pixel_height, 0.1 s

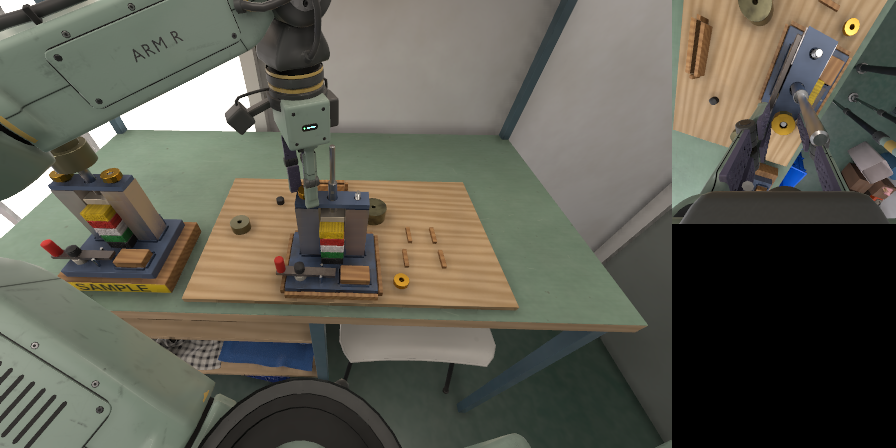R -45 276 336, 0 100 0, 37 0 -93, 33. Base. Head -17 47. Camera 454, 0 73 68, 100 0 0

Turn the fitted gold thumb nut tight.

R306187179500446500500 B500500500
